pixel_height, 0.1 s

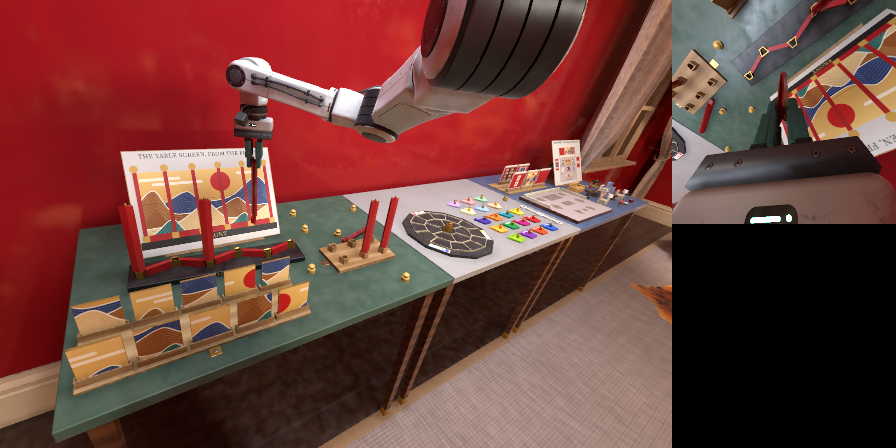R -194 289 844, 0 100 0, -100 0 -7, 15. Base. Camera 570, 6 47 88, 99 -13 0

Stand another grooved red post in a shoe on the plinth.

R234166275500533501485
